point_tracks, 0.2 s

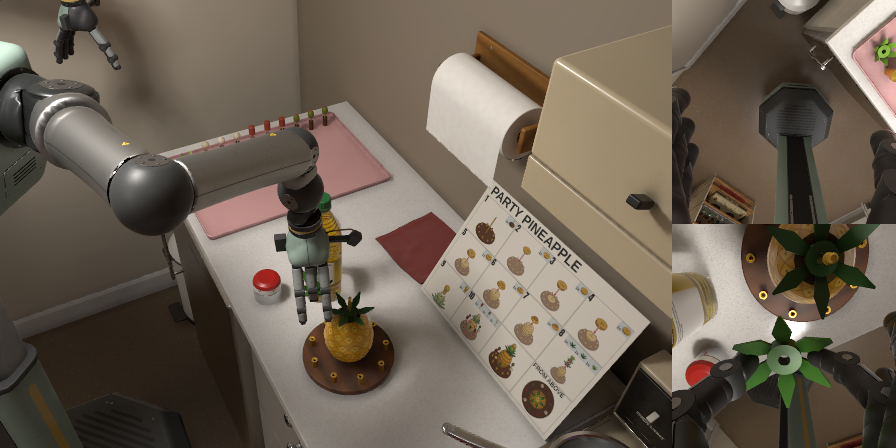R -43 113 1234, 7 73 68, 7 68 -73, 35, tips 0 -28 144, 23 78 145, 0 25 146, -23 78 145. L -615 -413 1627, -1 73 68, 94 23 -24, 126, tips 0 76 145, 23 -74 147, 0 -74 147, -23 -74 147. Base. Camera 1113, 0 -73 -68
0: (306.3, 237.4, 1.152)
1: (311.6, 271.8, 1.254)
2: (313.0, 293.7, 1.214)
3: (0.000, -0.028, 0.144)
4: (0.023, 0.078, 0.145)
5: (0.000, 0.025, 0.146)
6: (-0.023, 0.078, 0.145)
10: (75.7, 11.6, 1.545)
11: (113.7, 62.5, 1.609)
12: (63.8, 52.6, 1.644)
13: (0.000, 0.076, 0.145)
14: (0.023, -0.074, 0.147)
15: (0.000, -0.074, 0.147)
16: (-0.023, -0.074, 0.147)
base: (0.000, 0.000, 0.000)

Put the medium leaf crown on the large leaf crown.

0: (330.7, 227.1, 1.125)
1: (332.2, 265.9, 1.222)
2: (333.6, 282.2, 1.192)
3: (0.000, -0.015, 0.141)
4: (0.023, 0.078, 0.146)
5: (0.000, 0.007, 0.140)
10: (75.7, 11.6, 1.545)
11: (113.6, 62.5, 1.609)
12: (63.7, 52.6, 1.645)
